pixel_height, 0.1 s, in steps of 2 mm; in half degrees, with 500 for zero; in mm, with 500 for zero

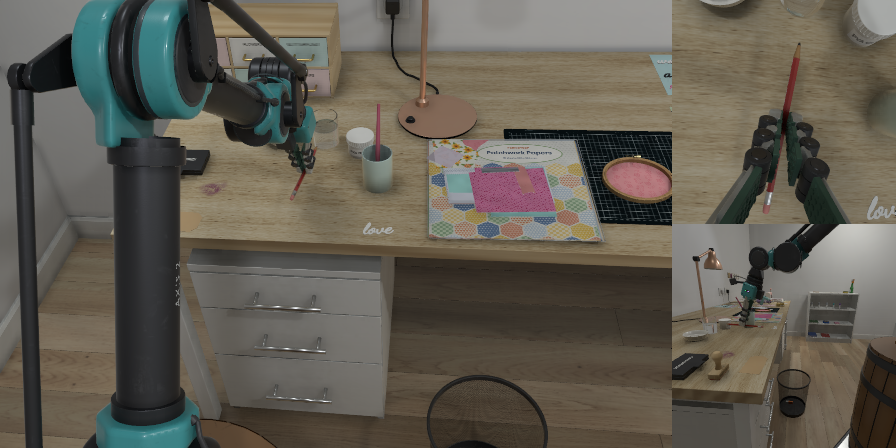R -111 790 1043, 9 94 33, 96 0 -27, 6. Camera 1603, -4 67 74, 100 6 0

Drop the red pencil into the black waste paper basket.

R303162408500500500499
